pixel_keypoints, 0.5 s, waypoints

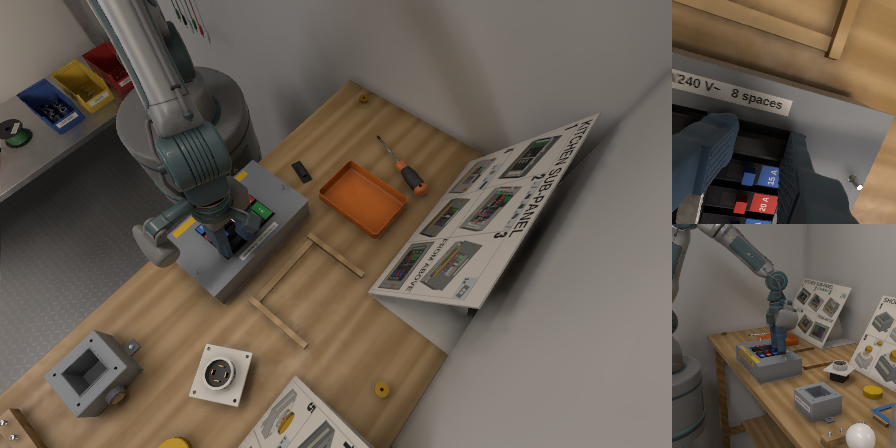R -209 45 684, -8 55 83, -63 62 -47, 34. Base. Camera 713, -1 -45 -89

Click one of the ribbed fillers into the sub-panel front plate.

R379481511400524506383546514 B500500500
